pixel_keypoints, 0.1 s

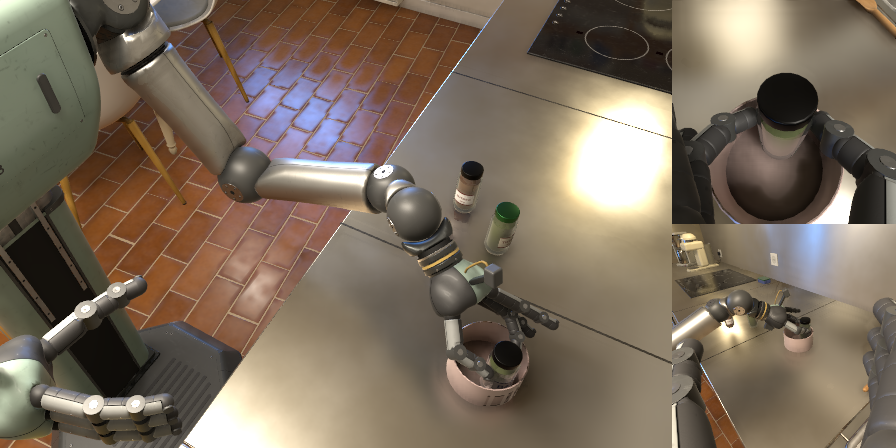R -183 119 543, 92 -25 29, 39 69 -61, 126, tips 0 -75 145, 23 74 147, 0 74 147, -23 74 147. L 228 187 796, 51 86 -4, -80 46 -38, 38, tips 0 29 144, 23 -89 140, 0 -27 146, -23 -79 145. Camera 808, -1 -64 -77

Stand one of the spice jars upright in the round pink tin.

R172748500296597500324786500 L617588501646716500676680502t500501500i500500500m500499500r500500500
